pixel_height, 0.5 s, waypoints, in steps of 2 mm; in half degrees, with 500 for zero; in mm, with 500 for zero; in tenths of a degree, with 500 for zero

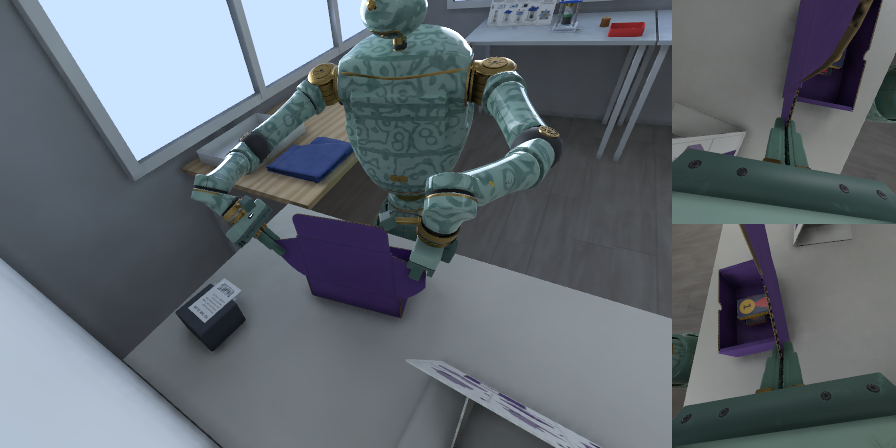R -221 558 579, 61 76 -24, -39 2 -92, 2. L 79 540 450, -23 96 13, 42 -2 91, 2. Base. Camera 1508, -10 65 75, 99 15 0

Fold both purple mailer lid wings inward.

R284243475501532501498 L416265484499468500498
